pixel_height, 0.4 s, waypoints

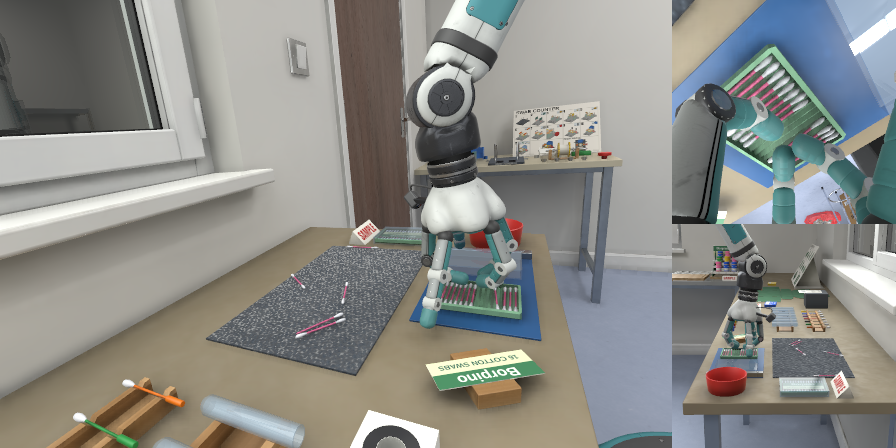R 172 222 445, 17 98 0, 86 -15 -48, 13, tips 0 -15 133, 113 -36 129, 9 12 133, -9 12 133, -113 -36 130. Base. Camera 246, -3 25 97, 99 11 0

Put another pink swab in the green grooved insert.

R465277031500520501501t500500500i500500500m501500500r500500500l499500498 B500500500
